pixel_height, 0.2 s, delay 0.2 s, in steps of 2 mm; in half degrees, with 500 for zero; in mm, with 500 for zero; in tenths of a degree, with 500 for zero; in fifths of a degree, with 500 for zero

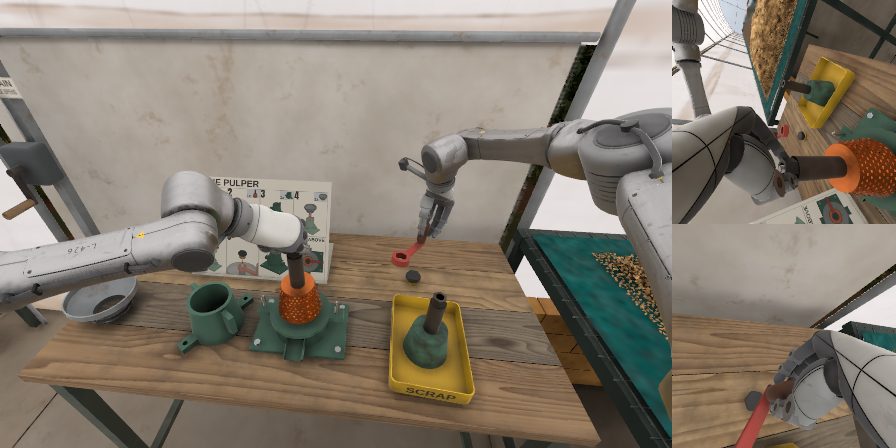R 240 496 655, -24 93 -27, 61 36 71, 19, tips 16 33 134, 25 68 135, 6 68 135, -11 63 132. L -89 408 471, 9 80 59, -99 2 12, 8, tips 16 -34 134, 16 -69 136, 7 -48 68, -11 -46 60. Base. Head -9 36. Camera 1537, 0 59 81, 100 0 0

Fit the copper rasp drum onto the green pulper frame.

R423229521500500500485t499516495i499491497m500494498r500500500 L292252561500500500492t505461480i510545475m500500500r500501501 B500500500
